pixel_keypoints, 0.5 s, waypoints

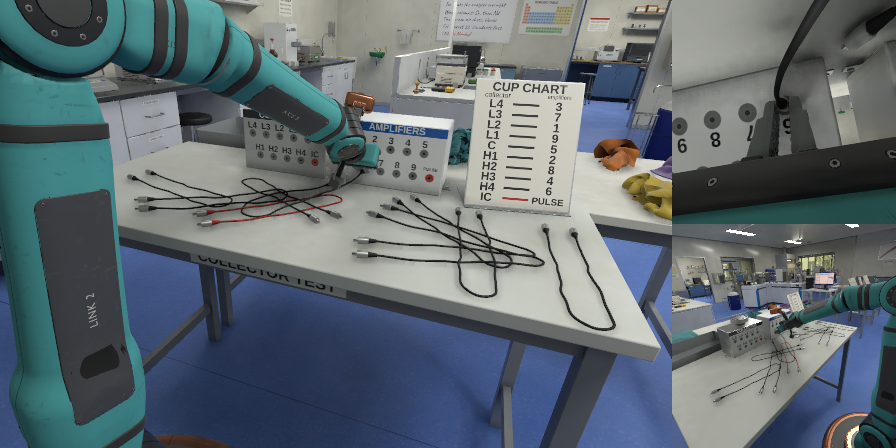R 70 -145 1030, 26 19 95, -94 -17 29, 12. Camera 364, 3 -90 -43

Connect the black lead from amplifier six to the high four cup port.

R515388495534415494517412497
